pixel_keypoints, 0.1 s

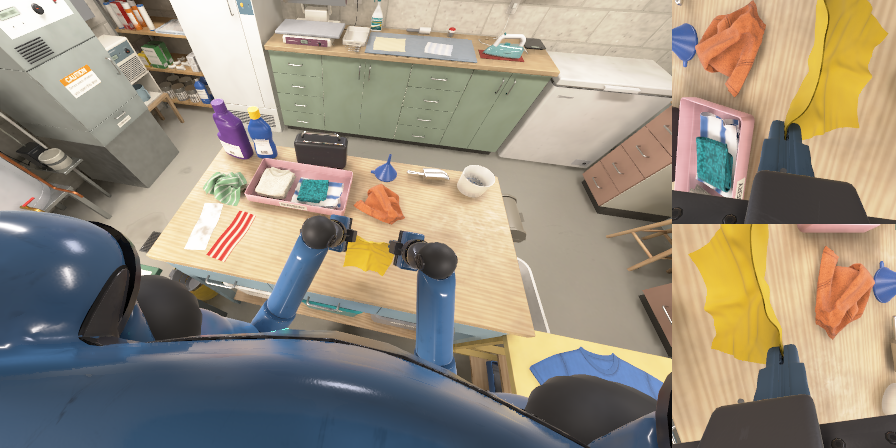R 177 64 679, -13 -5 99, 19 -98 -2, 2. L 43 30 702, 36 5 93, -19 98 2, 2. Base. Camera 851, 0 -53 -85

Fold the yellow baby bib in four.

R575539503556532502557526503 L499511503513515503513510503 B500500500
